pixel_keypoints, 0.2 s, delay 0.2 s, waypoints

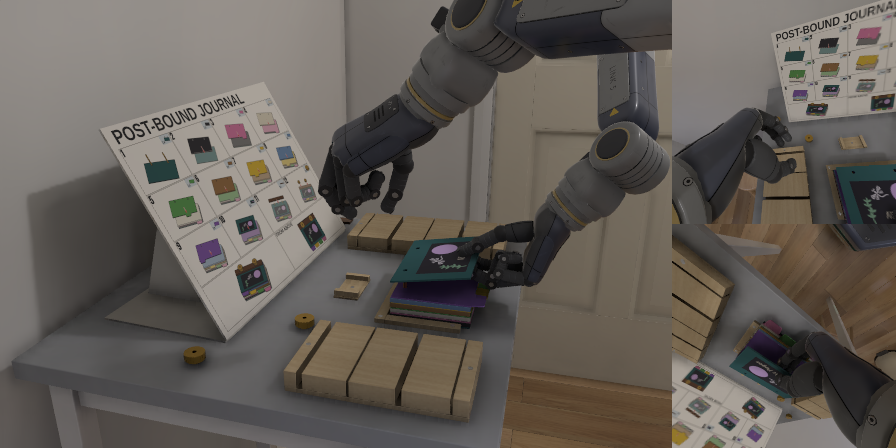R 180 44 871, -93 9 36, 20 94 28, 0, tips 14 40 124, 23 53 125, 6 53 125, -10 43 56, -22 41 51. L 36 -24 713, 4 77 64, 100 -3 -3, 26, tips 15 -26 124, 24 -67 125, 7 -67 126, -10 -41 66, -22 -39 60. Base. Camera 414, -3 -94 -34

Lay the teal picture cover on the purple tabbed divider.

R722542502t501513496i498493497m500495498r500500500l501498501 L530325500554465499509468500t500500500i500500500m500500500r500500500l500501499 B500500500
